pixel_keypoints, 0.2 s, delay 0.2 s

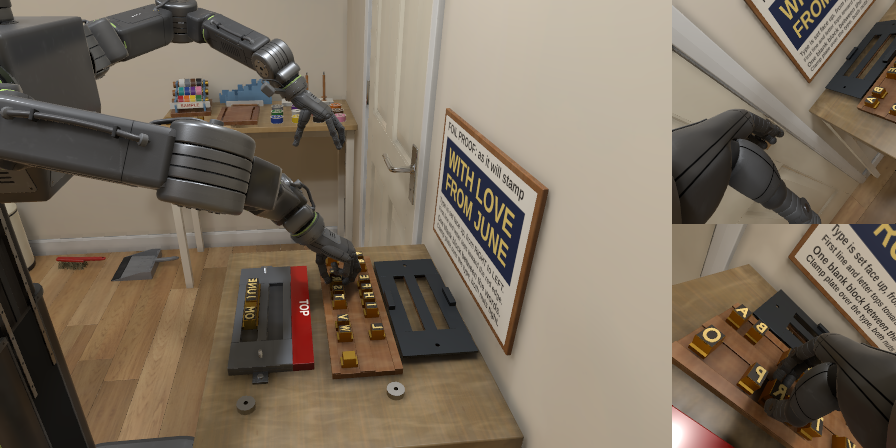R 1 104 911, 0 88 47, 100 -4 9, 19, tips 13 23 104, 20 55 105, 5 55 105, -8 34 56, -18 33 50. L -42 -182 1072, 0 88 47, -99 -8 14, 81, tips 13 10 103, 18 -89 104, 3 -90 105, -11 -90 102, -24 -88 86. Base. Camera 555, 0 -88 -47

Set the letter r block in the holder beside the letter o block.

R500498500494580501505579499t501515495i499493498m500493497r500500498l500500499 L480298500459377500503381500 B500500500
